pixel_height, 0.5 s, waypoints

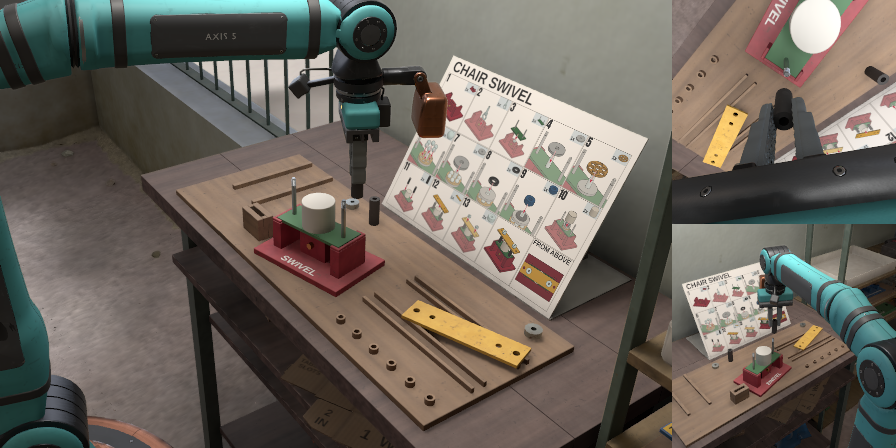R 35 559 1076, 1 100 0, -9 0 100, 17. Camera 757, 0 52 86, 100 0 0

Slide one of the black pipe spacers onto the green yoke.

R343172193500514501495
